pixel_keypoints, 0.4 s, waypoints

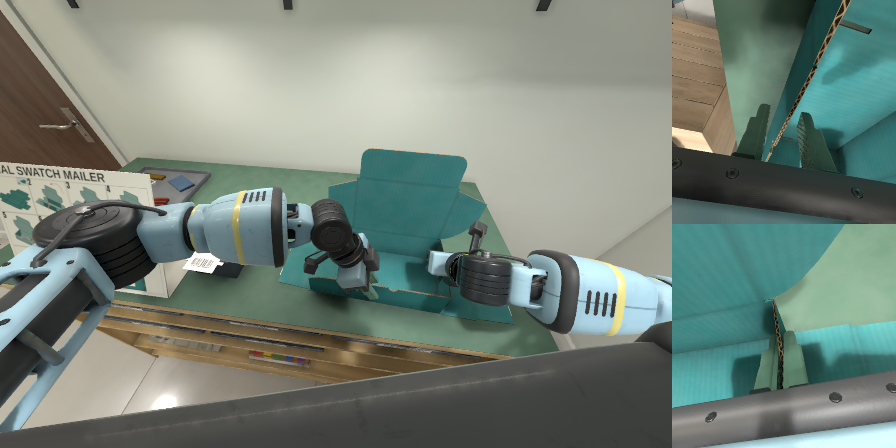R 270 85 582, 11 -3 99, 99 10 -10, 2. L 82 142 506, 45 68 58, 15 -70 70, 30. Base. Head -7 46. Camera 1410, 0 -70 -72

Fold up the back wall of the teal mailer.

R621564512599549509604550510 L476536537504570531500598534 B500500500
